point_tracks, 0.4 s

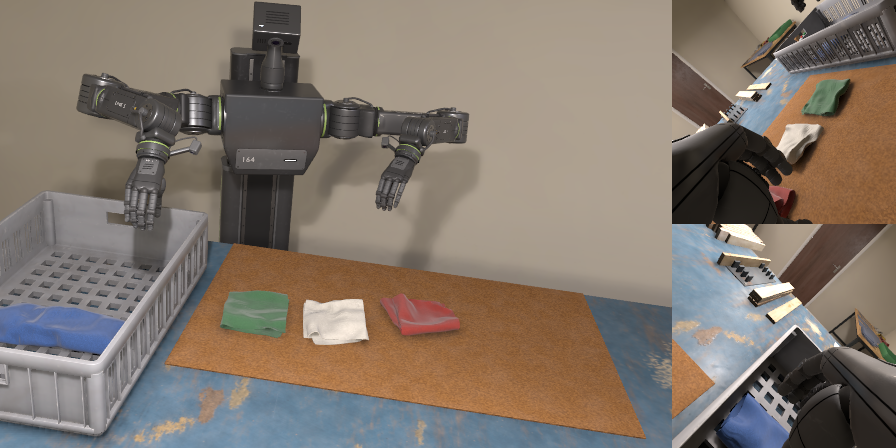R -359 -9 1328, -11 94 33, 2 33 -94, 64, tips 13 -5 104, 17 71 105, 3 72 105, -10 72 102, -24 80 90. L 120 -51 1659, -18 95 27, 42 -17 89, 40, tips 13 -13 104, 18 -66 105, 3 -65 105, -11 -66 102, -23 -68 92. Base. Camera 807, 10 -90 -41
0: (152.1, 158.6, 1.289)
1: (155.9, 211.6, 1.368)
2: (145.7, 225.5, 1.289)
3: (0.013, -0.005, 0.104)
4: (0.017, 0.071, 0.105)
5: (0.003, 0.072, 0.105)
6: (-0.010, 0.072, 0.102)
7: (-0.024, 0.080, 0.090)
10: (394.3, 154.2, 1.627)
11: (388.6, 200.5, 1.686)
12: (379.7, 204.0, 1.632)
13: (0.013, -0.013, 0.104)
14: (0.018, -0.066, 0.105)
15: (0.003, -0.065, 0.105)
16: (-0.011, -0.066, 0.102)
17: (-0.023, -0.068, 0.092)
base: (0.000, 0.000, 0.000)

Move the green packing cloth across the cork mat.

0: (200.0, 157.0, 1.327)
1: (200.2, 209.7, 1.397)
2: (195.4, 220.2, 1.339)
3: (0.013, 0.009, 0.104)
4: (0.017, 0.065, 0.105)
5: (0.003, 0.065, 0.105)
6: (-0.010, 0.065, 0.102)
7: (-0.023, 0.068, 0.092)
10: (394.4, 154.2, 1.627)
11: (388.6, 200.5, 1.686)
12: (379.7, 204.0, 1.632)
14: (0.018, -0.065, 0.106)
15: (0.003, -0.066, 0.105)
16: (-0.010, -0.067, 0.102)
